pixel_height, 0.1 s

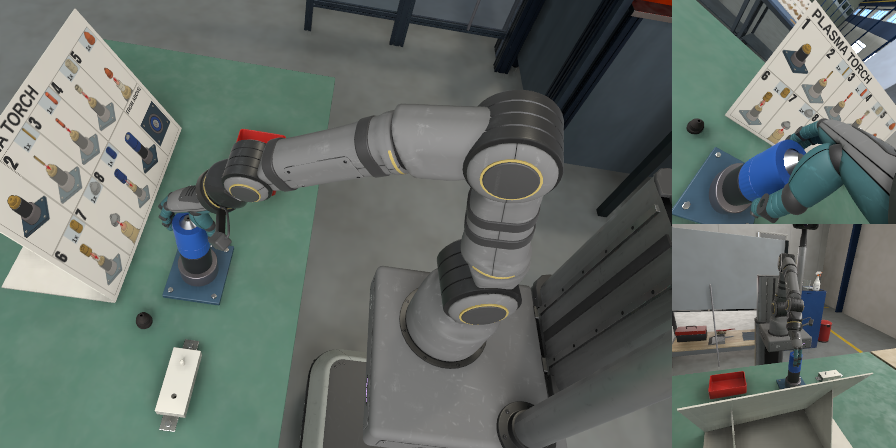R -148 674 428, 2 100 -1, -93 2 36, 60, tips 13 3 105, 18 76 105, 4 75 105. Base. Camera 815, 10 82 56, 99 -12 0

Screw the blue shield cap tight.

R190229143501461501501t500500500i500500500m500500500 B500500500
